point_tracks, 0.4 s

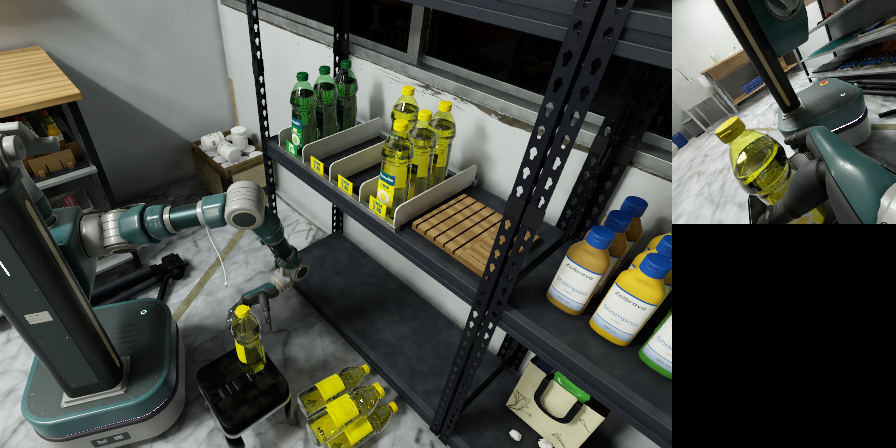R -251 295 1210, -9 90 -43, -99 -7 8, 96, tips 15 -12 123, 21 105 124, 4 107 126, -13 107 122, -27 103 103. Base. Camera 1360, 1 -77 -64
0: (255.6, 284.8, 1.261)
1: (268.1, 326.4, 1.205)
2: (228.8, 323.0, 1.214)
3: (0.015, -0.012, 0.123)
4: (0.021, 0.105, 0.124)
5: (0.004, 0.107, 0.126)
6: (-0.013, 0.107, 0.122)
7: (-0.027, 0.103, 0.103)
base: (0.000, 0.000, 0.000)

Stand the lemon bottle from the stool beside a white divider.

0: (270.7, 288.4, 1.230)
1: (267.6, 335.0, 1.183)
2: (236.0, 317.9, 1.227)
4: (0.021, 0.106, 0.124)
5: (0.004, 0.106, 0.125)
7: (-0.028, 0.104, 0.102)
